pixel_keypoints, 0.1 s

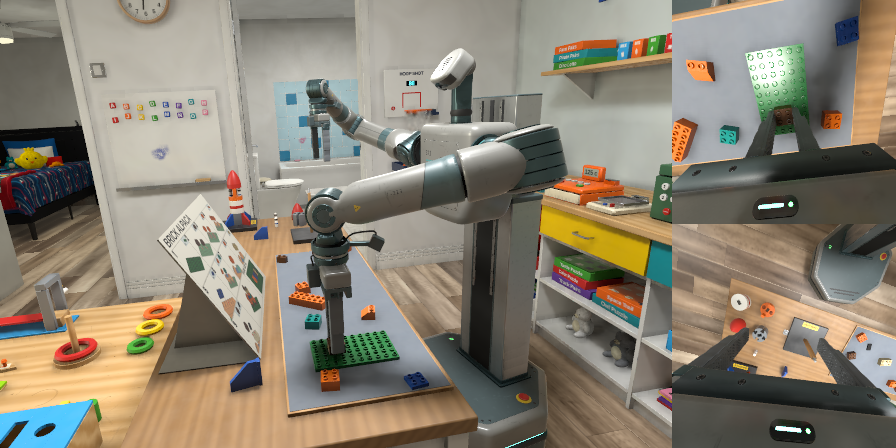R -58 -268 1612, 5 96 27, 34 24 -91, 128. L 0 225 777, 5 96 27, 17 26 -95, 30. Base. Camera 1224, -5 -96 -27

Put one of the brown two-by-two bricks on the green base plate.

R483353500479396500490401500 L496593503500682521498673485 B500500500
